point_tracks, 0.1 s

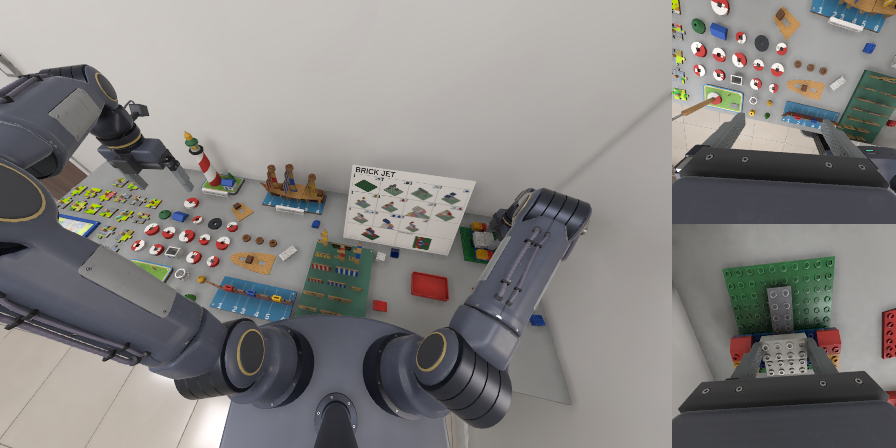R 596 58 865, 0 56 83, -19 82 -55, 63. L -428 -97 560, 0 57 82, 100 5 -3, 110. Base. Camera 805, 0 -56 -83
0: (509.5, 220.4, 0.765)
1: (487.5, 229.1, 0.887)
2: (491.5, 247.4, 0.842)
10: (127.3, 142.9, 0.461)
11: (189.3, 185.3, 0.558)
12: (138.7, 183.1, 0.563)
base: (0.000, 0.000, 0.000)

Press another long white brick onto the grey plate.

0: (508.9, 221.2, 0.768)
1: (487.2, 230.8, 0.888)
2: (490.7, 246.9, 0.848)
10: (127.3, 142.9, 0.461)
11: (189.3, 185.3, 0.558)
12: (138.7, 183.1, 0.562)
